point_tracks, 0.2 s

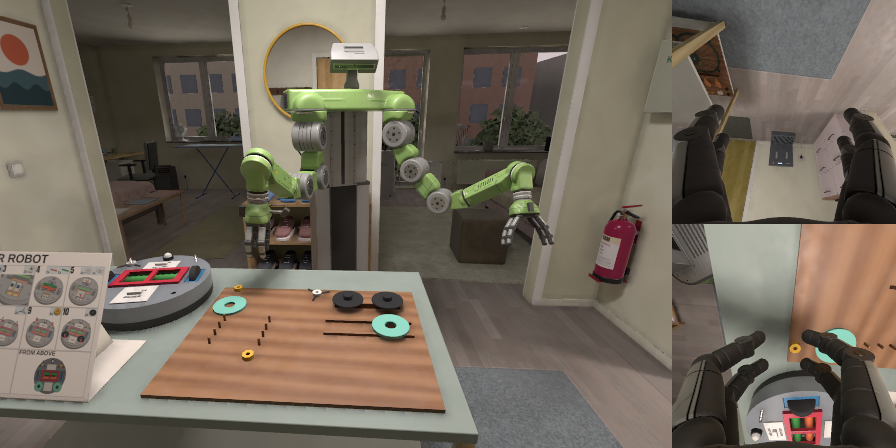R -231 77 979, -6 94 32, 2 33 -94, 39, tips 19 -28 146, 18 28 147, -18 27 146, -18 -27 147. L 677 64 1162, 3 99 -13, 100 -2 3, 126, tips 18 74 147, 18 -74 147, -18 -74 147, -18 74 147. Base. Camera 506, -1 -95 -31
0: (257.1, 210.5, 0.940)
1: (259.5, 245.0, 1.007)
2: (255.6, 252.9, 0.951)
3: (0.019, -0.028, 0.146)
4: (0.018, 0.028, 0.147)
5: (-0.018, 0.027, 0.146)
6: (-0.018, -0.027, 0.147)
10: (522.5, 207.7, 1.178)
11: (546.2, 240.5, 1.164)
12: (505.7, 241.5, 1.161)
13: (0.018, 0.074, 0.147)
14: (0.018, -0.074, 0.147)
15: (-0.018, -0.074, 0.147)
16: (-0.018, 0.074, 0.147)
base: (0.000, 0.000, 0.000)

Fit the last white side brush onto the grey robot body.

0: (271.7, 212.0, 0.923)
1: (273.3, 247.4, 0.988)
2: (271.7, 255.4, 0.932)
5: (-0.018, 0.026, 0.146)
10: (522.6, 207.7, 1.178)
11: (546.2, 240.5, 1.164)
12: (505.7, 241.5, 1.161)
